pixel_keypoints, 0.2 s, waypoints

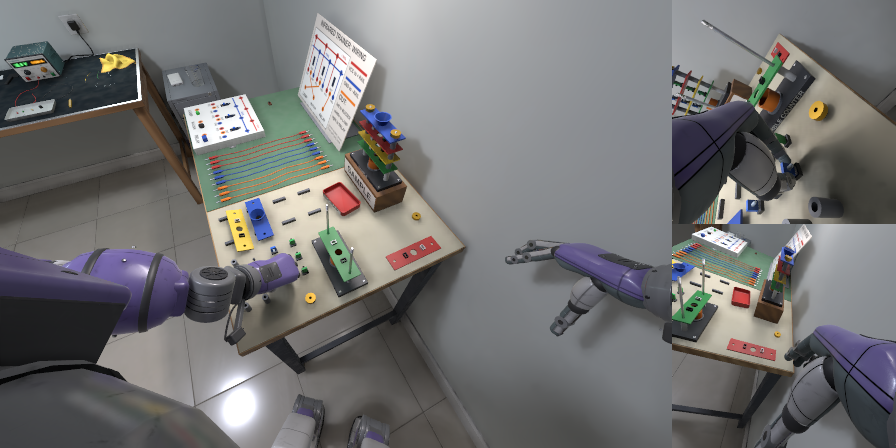R 322 108 418, -17 59 79, -16 -80 57, 96, tips 15 -12 123, 21 106 124, 4 106 125, -13 107 122. L -124 130 622, -11 24 97, -89 40 -20, 2, tips 12 -34 123, 16 -58 126, 7 -45 63, -10 -43 56. Base. Camera 605, 0 -58 -82

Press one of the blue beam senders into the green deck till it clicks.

R769543499719654500677551500t500500500i500500500r500500500 L443575500443583499453575501t500502500i499499500m500500500r500500500 B500500500
